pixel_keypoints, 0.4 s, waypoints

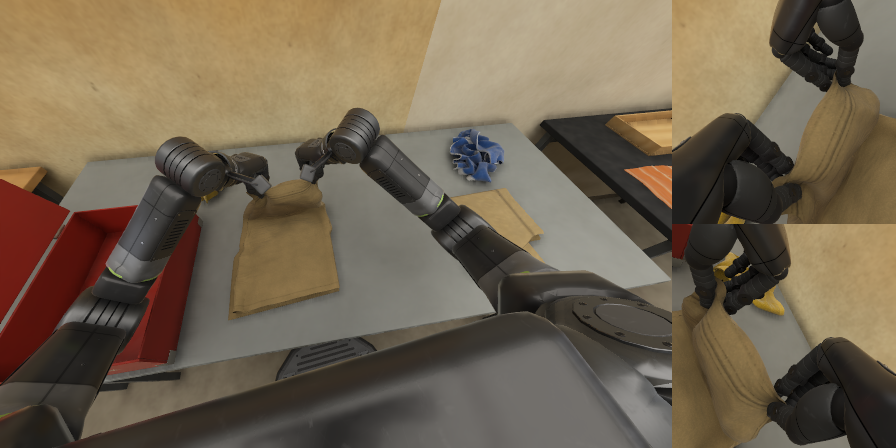R -63 -122 591, -4 44 90, -74 -61 27, 0, tips 18 40 123, 23 55 127, 3 48 126, -13 47 121, -28 49 109. L -186 -86 566, -4 44 90, -29 85 -44, 2, tips 16 -34 124, 22 -53 126, 4 -49 126, -13 -48 122, -27 -49 109. Base. Head -14 54. Camera 595, 1 -55 -83

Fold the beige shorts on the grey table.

R473379488479434491473428491t503536479i495471486m503487492r500501500l500500500 L410398487424452493427446487t505459478i496527486m502513493r500500499l500500500 B397500500
